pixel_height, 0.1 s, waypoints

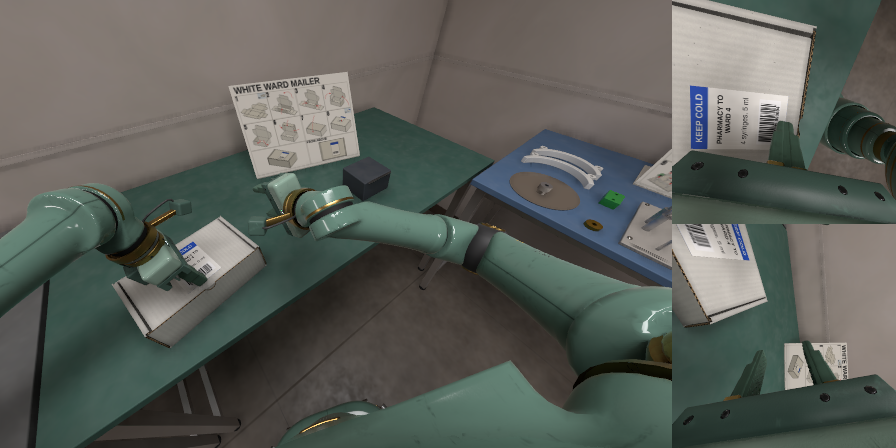R -149 323 358, -69 41 60, -32 -91 27, 50. L -280 412 222, 22 97 9, 72 -9 -69, 0. Base. Head -16 48. Camera 504, 0 74 67, 100 0 0

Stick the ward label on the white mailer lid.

R268198182500499500500 L199279086500500500501 B500500500 E501500
